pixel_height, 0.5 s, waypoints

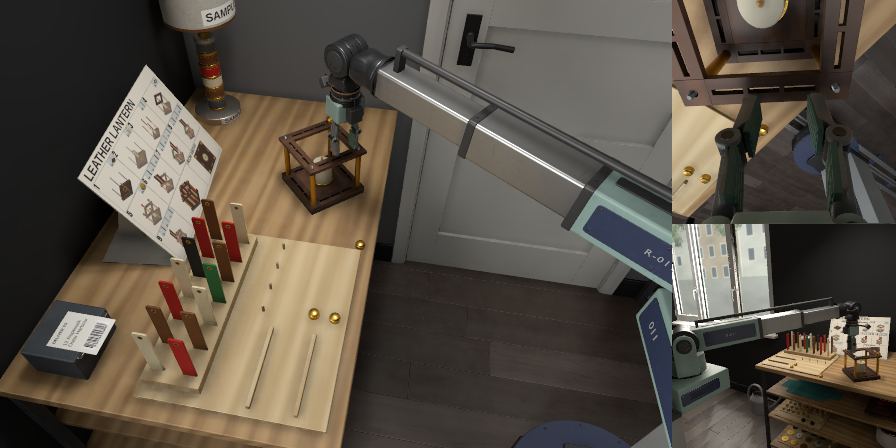R 27 739 929, 0 100 0, 85 0 52, 38. Base. Camera 917, 1 74 68, 100 -1 0

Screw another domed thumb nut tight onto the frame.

R349161170500425499500 B500500500
